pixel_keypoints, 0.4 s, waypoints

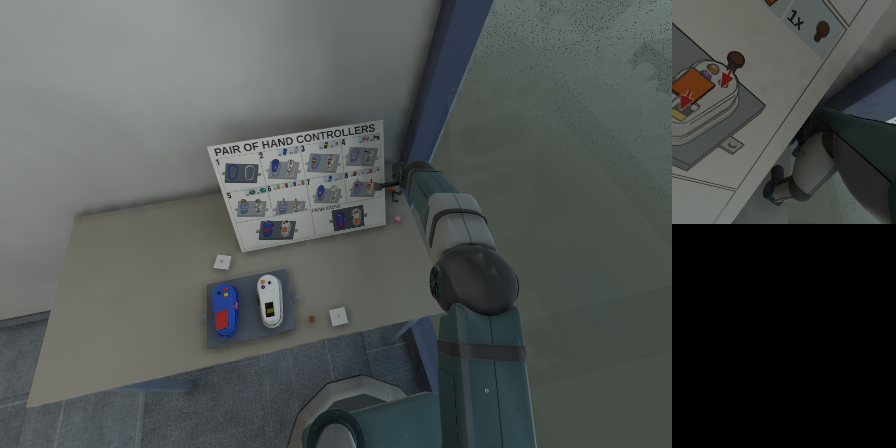R 180 -107 916, -3 49 87, 10 -86 50, 23, tips 17 21 106, 17 73 107, 6 44 74. Base. Head 77 60. Camera 764, 0 -50 -87

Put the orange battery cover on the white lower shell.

R558405527550450527550437522t500501500i500499500m500500501 B500500500
